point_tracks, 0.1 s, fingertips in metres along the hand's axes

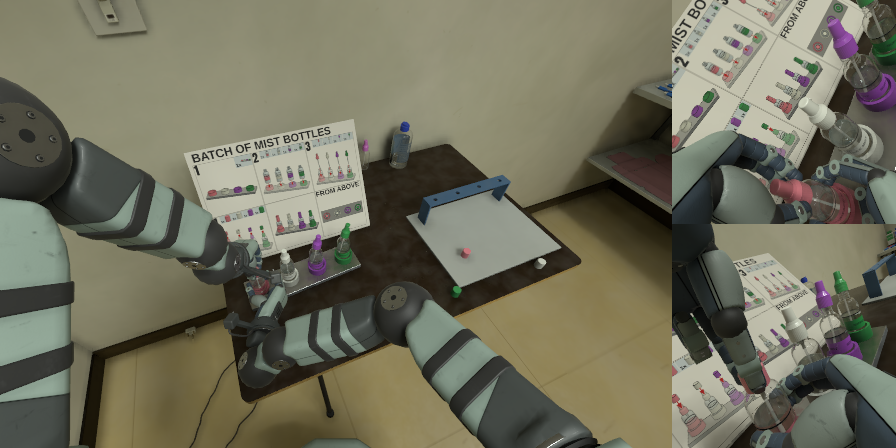R -181 133 692, -64 -38 67, 75 -49 44, 26, tips 13 19 104, 20 58 105, 5 59 105, -8 37 46. L -180 103 656, -2 66 75, 4 75 -66, 14, tips 12 -25 104, 20 -52 106, 5 -52 106, -8 -36 47. Base. Head 0 48. Camera 661, 0 -67 -75
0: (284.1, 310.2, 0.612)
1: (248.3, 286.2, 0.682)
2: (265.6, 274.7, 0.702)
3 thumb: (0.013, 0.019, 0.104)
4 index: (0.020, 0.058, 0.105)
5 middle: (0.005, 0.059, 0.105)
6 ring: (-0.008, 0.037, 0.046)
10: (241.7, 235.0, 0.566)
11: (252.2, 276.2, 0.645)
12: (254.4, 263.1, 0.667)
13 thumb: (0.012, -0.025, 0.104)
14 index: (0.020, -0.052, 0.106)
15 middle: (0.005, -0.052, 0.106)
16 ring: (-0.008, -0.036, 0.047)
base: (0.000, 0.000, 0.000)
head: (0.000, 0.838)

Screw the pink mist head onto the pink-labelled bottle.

0: (284.5, 310.1, 0.612)
1: (251.5, 284.1, 0.685)
2: (263.3, 276.3, 0.699)
3 thumb: (0.015, 0.044, 0.096)
4 index: (0.019, 0.048, 0.103)
5 middle: (0.005, 0.048, 0.101)
6 ring: (-0.008, 0.036, 0.047)
10: (241.2, 235.1, 0.566)
11: (251.8, 273.3, 0.650)
12: (254.8, 265.7, 0.663)
13 thumb: (0.014, -0.041, 0.099)
14 index: (0.018, -0.041, 0.102)
15 middle: (0.005, -0.044, 0.101)
16 ring: (-0.008, -0.035, 0.048)
